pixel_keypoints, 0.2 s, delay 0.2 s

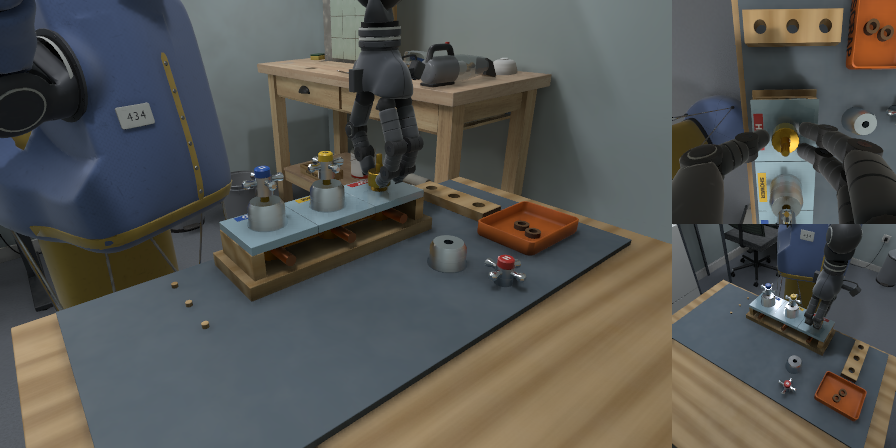R 68 -89 721, 4 90 43, 53 34 -78, 36, tips 0 -30 176, 15 28 178, -15 28 178. Camera 1165, -3 -90 -43

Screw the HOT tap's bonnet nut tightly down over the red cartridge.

R542302499530414489555422511t500504500i500496500m500496500
